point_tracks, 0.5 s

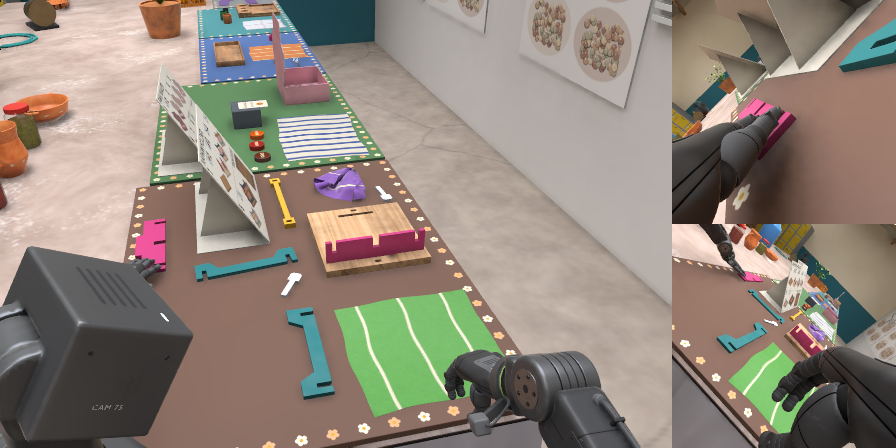R 175 245 783, -5 76 65, -36 -62 69, 26, tips 12 20 104, 20 59 105, 5 59 105, -8 34 55, -18 33 50. L -474 167 1417, 2 69 73, 1 73 -69, 25, tips 47 -87 62, 22 -120 81, 3 -129 86, -15 -121 82, -33 -103 72. Base. Camera 851, -2 -85 -52
0: (482.3, 348.7, 0.705)
1: (472.4, 417.1, 0.767)
2: (454.9, 388.6, 0.799)
3: (0.012, 0.020, 0.104)
4: (0.020, 0.059, 0.105)
5: (0.005, 0.059, 0.105)
6: (-0.008, 0.034, 0.055)
7: (-0.018, 0.033, 0.050)
10: (129.4, 259.4, 1.330)
11: (141.0, 298.0, 1.402)
12: (145.0, 283.4, 1.433)
13: (0.047, -0.087, 0.062)
14: (0.022, -0.120, 0.081)
15: (0.003, -0.129, 0.086)
16: (-0.015, -0.121, 0.082)
17: (-0.033, -0.103, 0.072)
base: (0.000, 0.000, 0.000)

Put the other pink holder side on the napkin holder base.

0: (482.7, 349.0, 0.704)
1: (472.8, 417.5, 0.767)
2: (455.2, 388.8, 0.799)
3: (0.013, 0.020, 0.104)
5: (0.005, 0.058, 0.105)
6: (-0.009, 0.034, 0.055)
10: (130.3, 262.4, 1.335)
11: (141.8, 300.6, 1.406)
12: (145.7, 285.8, 1.437)
13: (0.047, -0.087, 0.063)
15: (0.003, -0.130, 0.085)
16: (-0.015, -0.122, 0.081)
